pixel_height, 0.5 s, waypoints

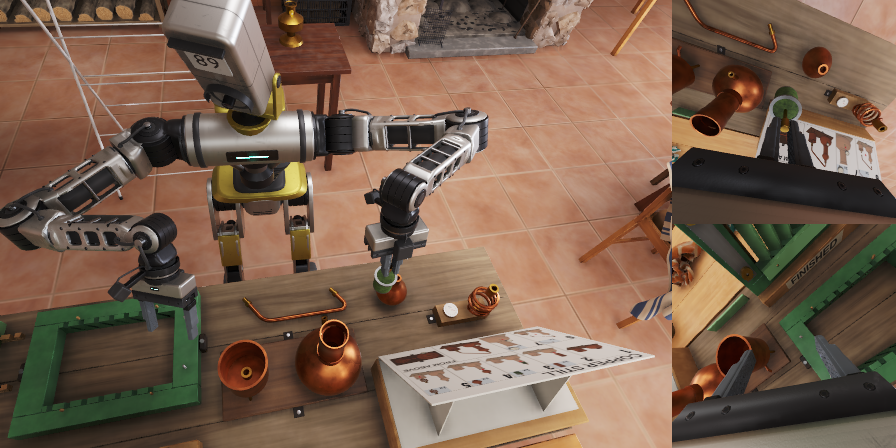R -267 774 273, 6 85 -53, -95 21 23, 83. L 169 696 385, 6 98 -19, 96 -1 29, 11. Base. Camera 988, 7 81 58, 100 -8 0

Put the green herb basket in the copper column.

R122336192511522496500 L351298347499529500489 B500500500
